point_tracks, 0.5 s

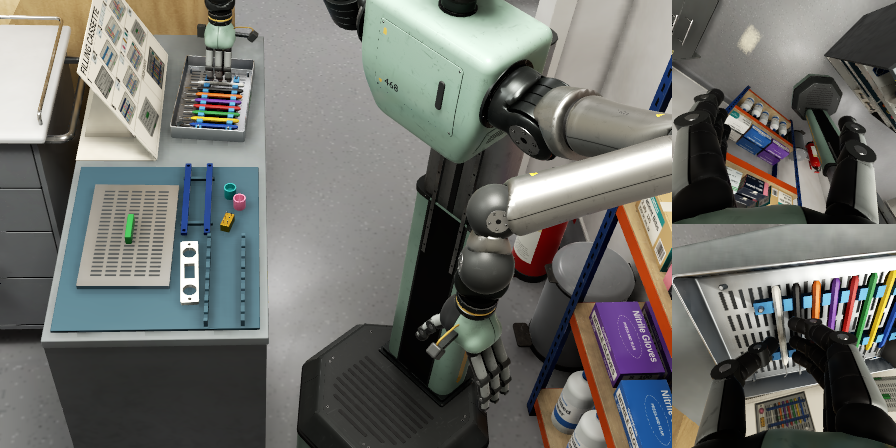R -299 -393 2305, -7 78 62, -4 62 -78, 12, tips 0 -16 144, 23 14 147, 0 14 147, -23 16 146. L 189 215 1374, -6 68 73, -67 -57 47, 126, tips 0 76 145, 23 -74 147, 0 -74 147, -23 -74 147. Base. Camera 1487, 6 -68 -73
0: (219.3, 29.8, 2.230)
1: (220.7, 69.0, 2.317)
2: (219.1, 74.9, 2.292)
3: (0.000, -0.016, 0.144)
4: (0.023, 0.014, 0.147)
5: (0.000, 0.014, 0.147)
6: (-0.023, 0.016, 0.146)
10: (470.7, 315.1, 1.286)
11: (423.2, 332.5, 1.408)
12: (493.0, 393.0, 1.339)
13: (0.000, 0.076, 0.145)
14: (0.023, -0.074, 0.147)
15: (0.000, -0.074, 0.147)
16: (-0.023, -0.074, 0.147)
base: (0.000, 0.000, 0.000)

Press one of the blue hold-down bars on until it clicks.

0: (219.3, 26.5, 2.223)
1: (220.8, 65.9, 2.310)
2: (219.1, 72.0, 2.285)
3: (0.000, -0.016, 0.145)
4: (0.023, 0.014, 0.146)
6: (-0.023, 0.014, 0.146)
10: (471.0, 315.2, 1.286)
11: (423.3, 332.5, 1.408)
12: (493.1, 393.1, 1.339)
